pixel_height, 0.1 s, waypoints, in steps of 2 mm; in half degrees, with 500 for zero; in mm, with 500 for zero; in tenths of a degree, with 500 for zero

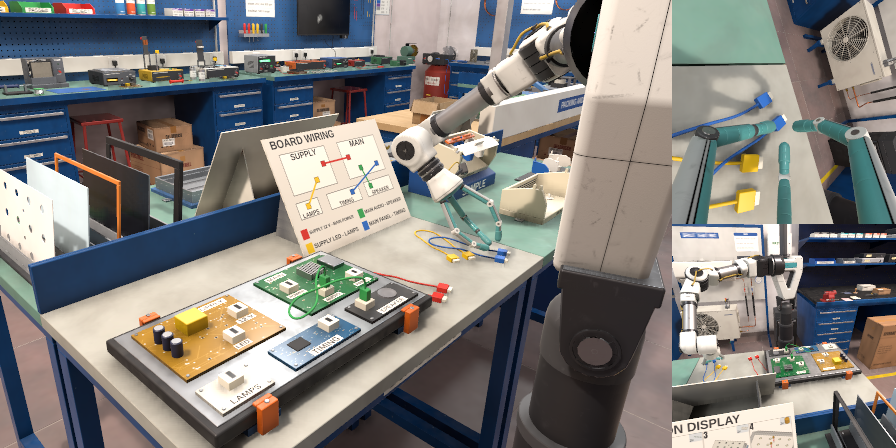R 373 480 1122, 65 70 -30, -4 -36 -93, 25, tips 0 -19 200, 17 10 199, -16 10 199. Base. Camera 1377, 1 37 93, 100 -2 0

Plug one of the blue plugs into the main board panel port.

R491246442500500501499t500500500i500500500m500500500 B500500500
